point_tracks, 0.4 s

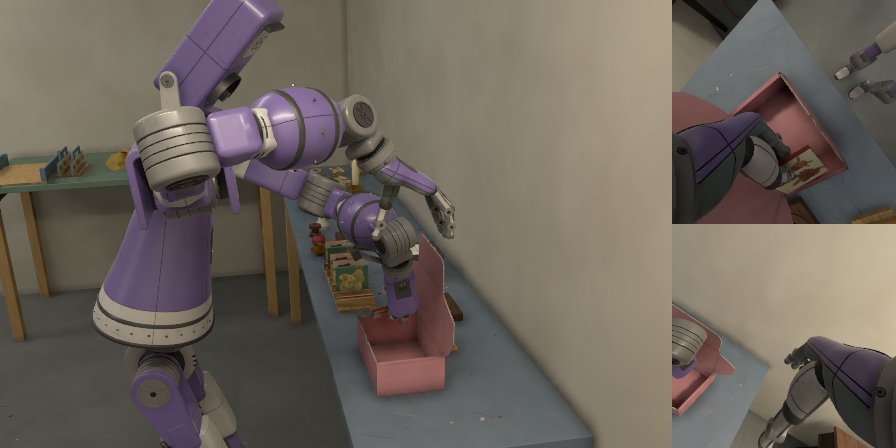R 125 12 1130, 3 94 34, 99 -8 14, 96, tips 15 -12 123, 21 106 124, 4 106 125, -13 107 122. L 129 186 1497, 0 30 95, -25 -92 29, 4, tips 15 -36 124, 24 -55 126, 6 -55 125, -10 -43 55. Base. Camera 1624, -3 -94 -34
0: (409.9, 160.7, 1.089)
1: (375.7, 232.7, 1.122)
2: (442.5, 227.1, 1.137)
3: (0.015, -0.012, 0.123)
4: (0.021, 0.106, 0.124)
5: (0.004, 0.106, 0.125)
6: (-0.013, 0.107, 0.122)
10: (397.4, 295.8, 1.382)
11: (391.2, 301.3, 1.500)
12: (394.1, 311.3, 1.493)
13: (0.015, -0.036, 0.124)
14: (0.024, -0.055, 0.126)
15: (0.006, -0.055, 0.125)
16: (-0.010, -0.043, 0.055)
base: (0.000, 0.000, 0.000)

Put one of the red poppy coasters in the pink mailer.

0: (410.0, 160.9, 1.089)
1: (375.7, 232.9, 1.121)
2: (442.6, 227.3, 1.137)
10: (398.7, 308.8, 1.389)
11: (392.7, 314.0, 1.507)
12: (395.2, 322.6, 1.501)
13: (0.017, -0.058, 0.116)
14: (0.022, -0.043, 0.121)
15: (0.005, -0.046, 0.120)
16: (-0.011, -0.042, 0.056)
